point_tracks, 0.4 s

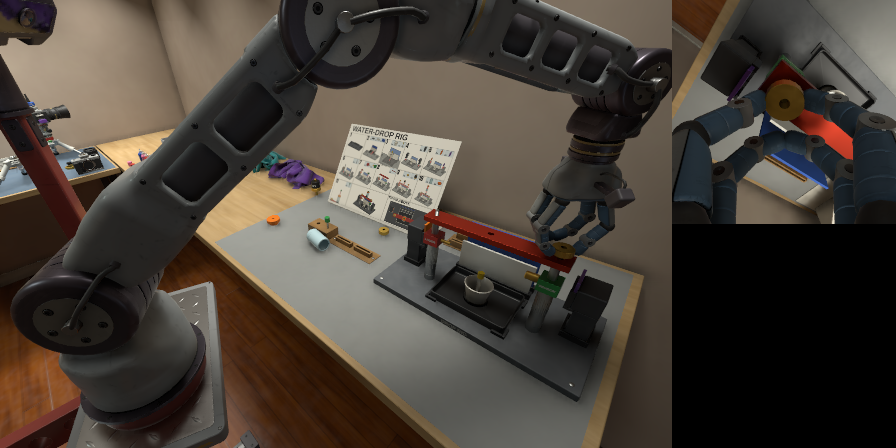R 381 30 521, 7 85 52, -99 2 10, 25, tips 19 -20 146, 18 21 146, -18 5 140, -18 -5 140. Base. Camera 1291, -6 -85 -52
0: (582.7, 175.3, 0.459)
1: (571.7, 240.4, 0.519)
2: (543.7, 240.7, 0.524)
3: (0.019, -0.020, 0.146)
4: (0.018, 0.021, 0.146)
5: (-0.018, 0.005, 0.140)
6: (-0.018, -0.005, 0.140)
base: (0.000, 0.000, 0.000)

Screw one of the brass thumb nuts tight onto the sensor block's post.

0: (585.1, 174.4, 0.457)
1: (569.6, 240.6, 0.516)
2: (550.0, 239.7, 0.522)
3: (0.019, 0.003, 0.137)
4: (0.018, -0.011, 0.131)
5: (-0.018, -0.010, 0.133)
6: (-0.018, 0.009, 0.133)
